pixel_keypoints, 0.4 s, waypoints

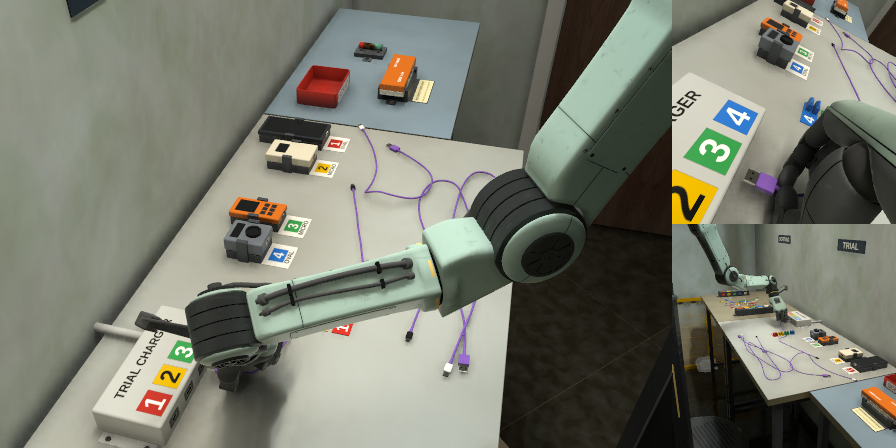R -140 212 942, -19 76 61, 34 -54 77, 0, tips 20 47 129, 25 63 131, 8 54 75, -13 52 68. Base. Camera 1620, 1 -78 -62

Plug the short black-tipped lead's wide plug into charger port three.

R408636500395728500401714500t503508496i502491495m500500500r500500500 B500500500
